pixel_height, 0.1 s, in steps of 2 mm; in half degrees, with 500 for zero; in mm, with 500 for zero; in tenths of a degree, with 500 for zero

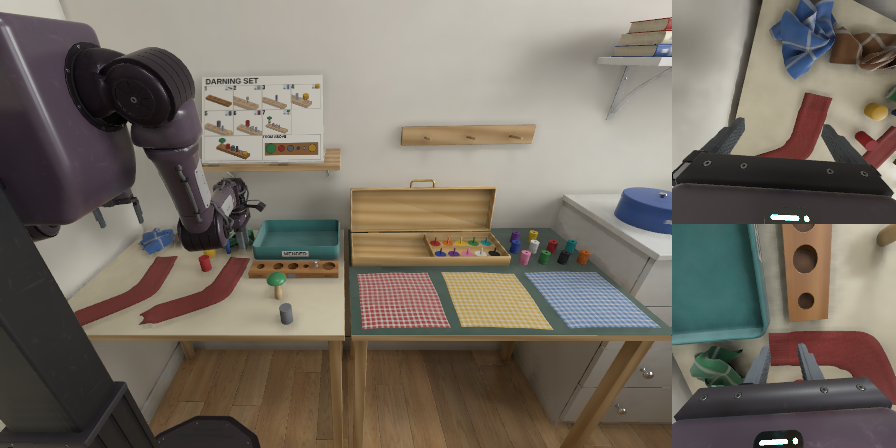R -344 584 944, 1 100 0, -2 0 -100, 38. L -764 499 956, 0 100 0, 97 0 24, 110. Base. Camera 1482, -1 48 88, 100 2 0

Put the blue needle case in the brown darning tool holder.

R237240448500500500498 L122221492500486500500 B500500500
